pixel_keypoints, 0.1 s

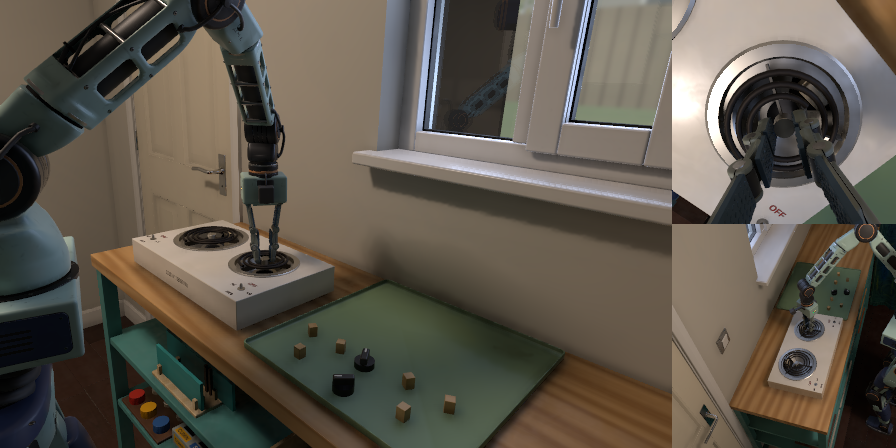R -164 65 1024, -4 95 30, 96 -5 27, 21. Base. Camera 470, 4 -95 -30

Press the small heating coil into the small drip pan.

R427462499423539502433538496 B500500500
